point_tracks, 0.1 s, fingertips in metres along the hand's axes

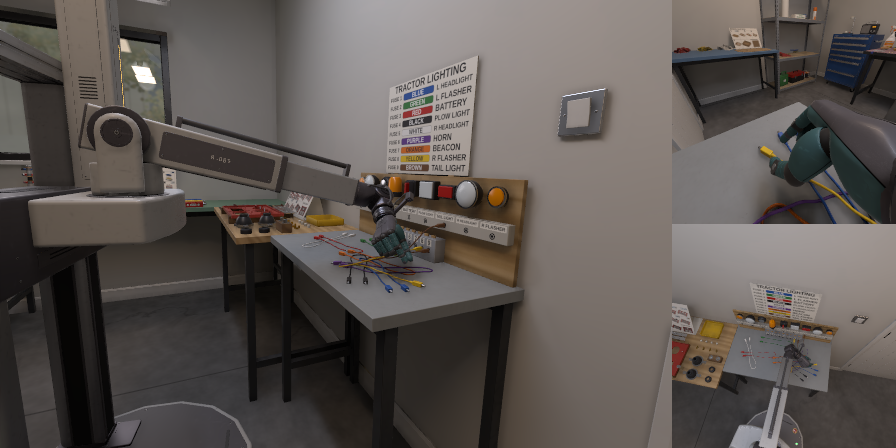R 185 89 877, 48 84 -24, -51 5 -86, 10, tips 15 27 122, 15 69 123, 6 36 86, -9 32 78, -18 32 70. Base. Camera 1074, 2 -99 -17
0: (381.7, 218.5, 0.906)
1: (407.2, 256.1, 0.890)
2: (403.4, 257.6, 0.864)
3 thumb: (0.015, 0.027, 0.122)
4 index: (0.015, 0.069, 0.123)
5 middle: (0.006, 0.036, 0.086)
6 ring: (-0.009, 0.032, 0.078)
7 little: (-0.018, 0.032, 0.070)
base: (0.000, 0.000, 0.000)

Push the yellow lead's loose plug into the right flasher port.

0: (381.5, 224.9, 0.906)
1: (406.9, 262.8, 0.887)
2: (402.7, 264.5, 0.862)
6 ring: (-0.008, 0.032, 0.077)
7 little: (-0.018, 0.032, 0.071)
